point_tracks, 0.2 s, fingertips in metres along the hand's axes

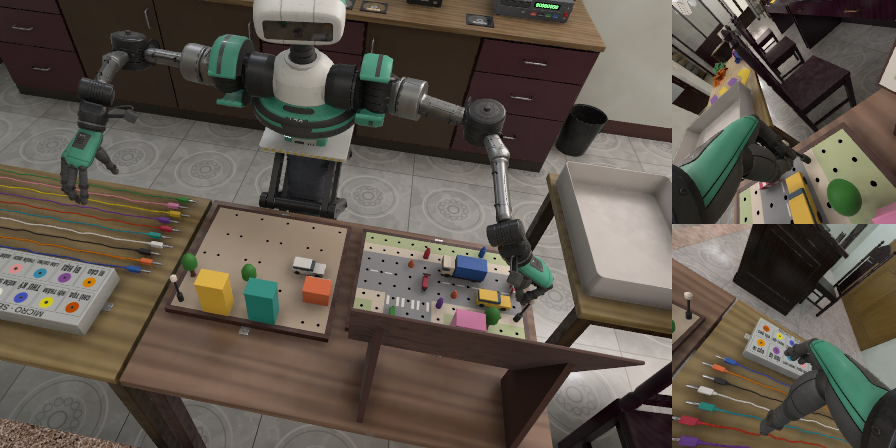R -586 -98 1095, -6 69 73, -34 67 -66, 96, tips 15 -12 123, 21 106 124, 4 106 125, -13 107 122, -28 104 102. L 454 180 1072, -5 68 73, -98 -16 9, 0, tips 15 -40 124, 24 -46 124, 5 -45 122, -10 -41 61, -21 -40 55. Base. Camera 1790, 5 -68 -73
0: (80.2, 144.0, 1.008)
1: (113.5, 169.7, 1.133)
2: (80.8, 198.4, 1.057)
3 thumb: (0.015, -0.012, 0.123)
4 index: (0.021, 0.106, 0.124)
5 middle: (0.004, 0.106, 0.125)
6 ring: (-0.013, 0.107, 0.122)
7 little: (-0.028, 0.104, 0.102)
10: (542.1, 267.3, 0.984)
11: (518.6, 296.8, 1.073)
12: (527.1, 298.3, 1.071)
13 thumb: (0.015, -0.040, 0.124)
14 index: (0.024, -0.046, 0.124)
15 middle: (0.005, -0.045, 0.122)
16 ring: (-0.010, -0.041, 0.061)
17 little: (-0.021, -0.040, 0.055)
base: (0.000, 0.000, 0.000)

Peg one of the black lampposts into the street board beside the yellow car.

0: (80.7, 144.2, 1.007)
1: (113.9, 169.8, 1.133)
2: (81.2, 198.6, 1.056)
10: (540.4, 268.2, 0.990)
11: (516.9, 297.2, 1.079)
12: (525.3, 298.7, 1.077)
13 thumb: (0.013, -0.042, 0.122)
14 index: (0.025, -0.051, 0.126)
15 middle: (0.004, -0.051, 0.125)
17 little: (-0.022, -0.040, 0.055)
